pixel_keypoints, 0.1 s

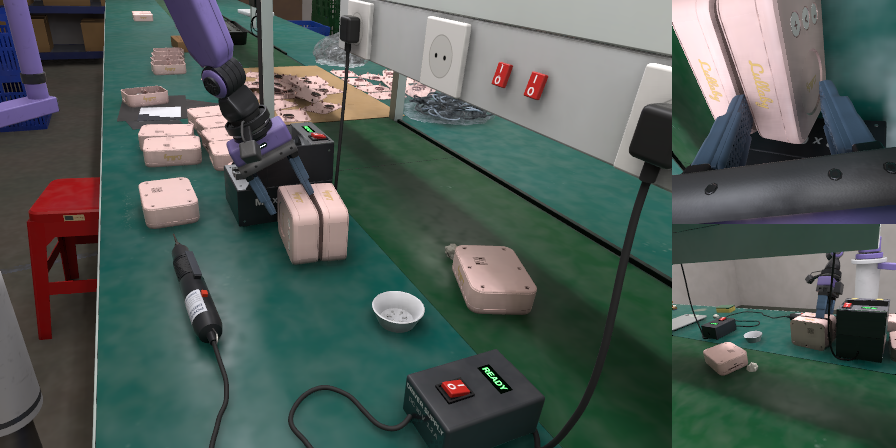R -80 -48 822, 37 75 54, -88 47 -5, 60. Camera 441, 4 -88 -47

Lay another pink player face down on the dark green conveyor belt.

R416365498469441498430473498
